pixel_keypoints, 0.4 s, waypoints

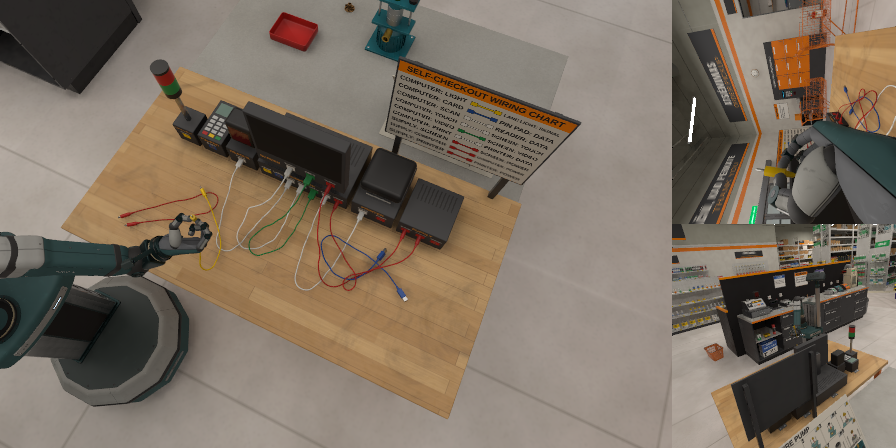R -325 -17 972, 40 -78 -47, 91 36 17, 1, tips 17 33 107, 21 54 110, 7 45 62. Base. Camera 2088, 0 -35 -94

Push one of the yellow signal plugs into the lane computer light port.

R349544501359484503365488501t502508495i501487491m500500500
